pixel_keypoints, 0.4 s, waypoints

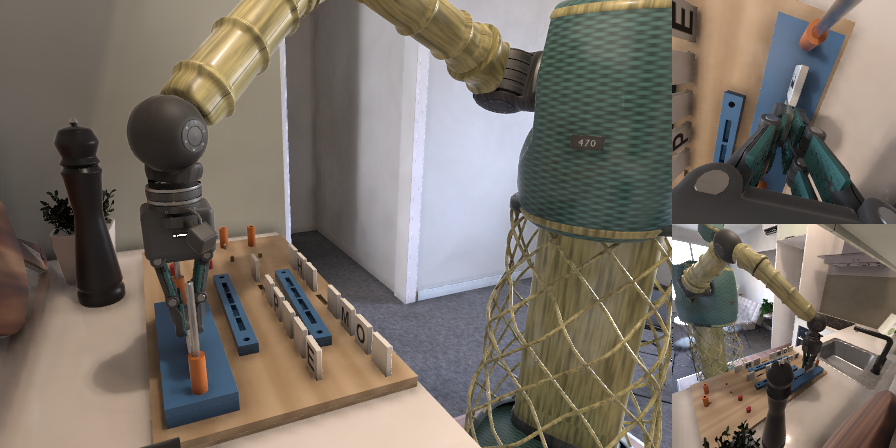R -192 117 595, 0 95 30, -92 11 -37, 7. Base. Camera 381, 0 -95 -30

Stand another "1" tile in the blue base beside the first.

R343510504360638501344643506 B500500500
